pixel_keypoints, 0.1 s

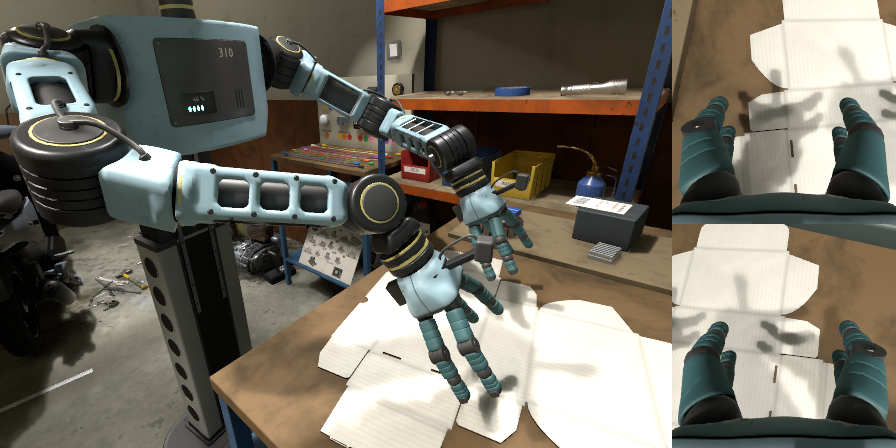R 177 149 446, 63 77 12, -39 44 -81, 112, tips 19 -66 131, 19 66 131, -19 66 131, -19 -66 131. L 310 58 646, 46 89 -5, -60 27 -75, 112, tips 19 66 131, 19 -66 131, -19 -66 131, -19 66 131. Base. Camera 1257, -6 -92 -39

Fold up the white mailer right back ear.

R587620527646670522640792527t500500500i500500500m500500500r500500500 L641496526664604528680563524 B500500500
